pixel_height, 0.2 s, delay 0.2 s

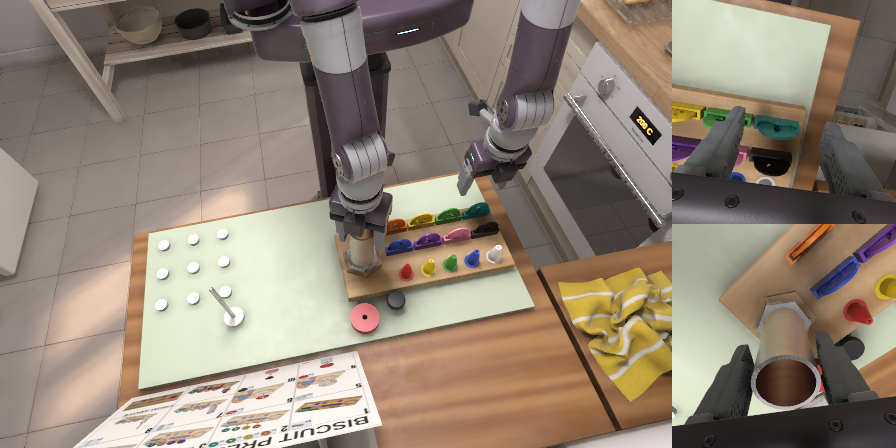R 8 650 373, 0 100 -2, 94 -1 -33, 57. L 251 660 494, -2 99 12, 98 0 18, 69. Base. Camera 776, -5 85 53, 100 6 0

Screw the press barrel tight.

R361236126500399501500 L481182117 B500500500
